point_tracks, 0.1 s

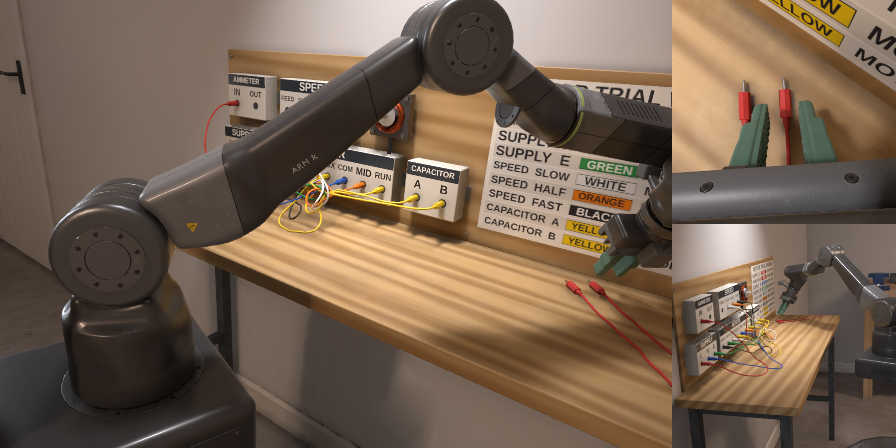R 452 73 779, -8 57 82, 100 3 8, 23. Base. Camera 1187, 5 -94 -34
0: (656.2, 225.8, 0.681)
1: (597.3, 266.8, 0.778)
2: (622.5, 267.5, 0.781)
base: (0.000, 0.000, 0.000)

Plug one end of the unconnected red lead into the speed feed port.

0: (654.7, 225.5, 0.682)
1: (596.1, 266.5, 0.779)
2: (621.2, 267.2, 0.782)
